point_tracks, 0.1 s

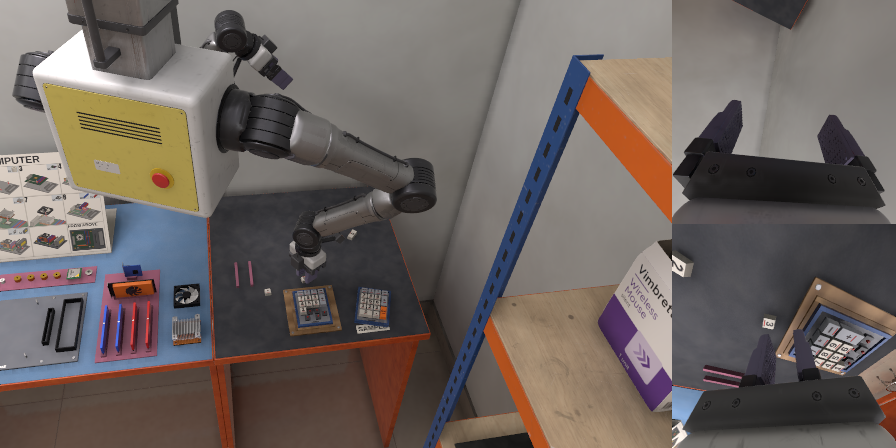R -81 138 1628, -7 71 70, 69 54 -48, 25. L -152 -394 1507, 56 35 75, -43 -65 63, 94. Base. Camera 1298, 7 -71 -70
0: (307.3, 242.7, 1.544)
1: (300.6, 267.7, 1.639)
2: (311.3, 277.0, 1.617)
10: (244.9, 43.5, 1.417)
11: (268.5, 60.3, 1.543)
12: (284.6, 81.5, 1.471)
base: (0.000, 0.000, 0.000)

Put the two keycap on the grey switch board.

0: (308.5, 228.0, 1.584)
1: (300.4, 254.5, 1.675)
2: (313.9, 260.8, 1.661)
10: (244.8, 43.6, 1.417)
11: (268.4, 60.4, 1.543)
12: (284.5, 81.6, 1.471)
